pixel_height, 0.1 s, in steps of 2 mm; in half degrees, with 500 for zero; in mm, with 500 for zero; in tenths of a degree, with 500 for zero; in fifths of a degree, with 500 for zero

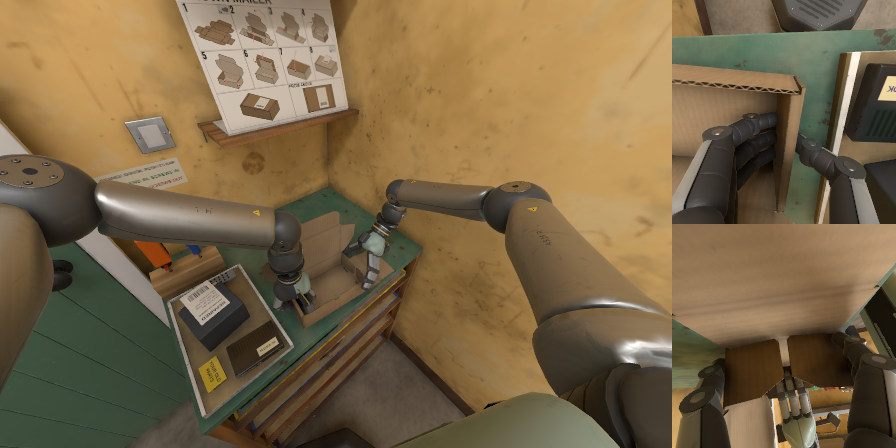R 52 594 449, -56 69 -46, 56 -9 -82, 126, tips 0 -73 145, 23 62 148, 0 76 144, -23 81 142. L -118 594 332, -5 100 6, -83 -1 -56, 12, tips 0 14 141, 23 -15 144, 0 -15 144, -23 -15 144. Base. Head -16 41. Camera 1467, 0 66 75, 100 0 0

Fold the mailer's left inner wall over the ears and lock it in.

R350270436501500501491t500510503i500498501m500488504r500497502 L294303436500500499488t500485495i500506499m500507498r500506499 B500500500
